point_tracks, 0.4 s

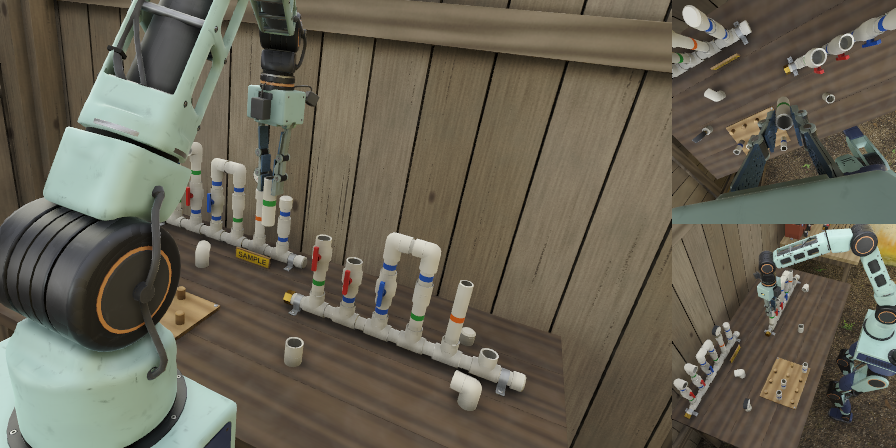R -131 -83 867, -12 93 36, 81 30 -50, 25. Base. Camera 564, 12 -92 -37
0: (273.8, 121.0, 0.824)
1: (261.6, 178.7, 0.878)
2: (278.1, 184.3, 0.855)
base: (0.000, 0.000, 0.000)

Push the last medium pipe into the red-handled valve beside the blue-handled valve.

0: (326.2, 126.9, 0.812)
1: (312.6, 185.7, 0.863)
2: (326.5, 190.0, 0.847)
